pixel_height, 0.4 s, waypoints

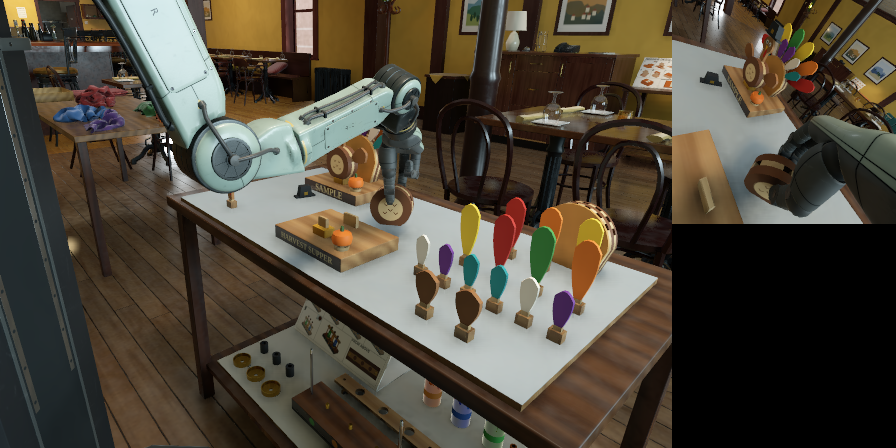R 128 311 951, 0 100 0, 33 0 94, 30, tips 19 31 149, 31 79 150, 8 80 149, -13 49 73. Base. Camera 420, 0 38 93, 100 -1 0

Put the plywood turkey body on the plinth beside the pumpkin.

R362174159500528500485t503530490i498484495m499487494r500502495 B500500500
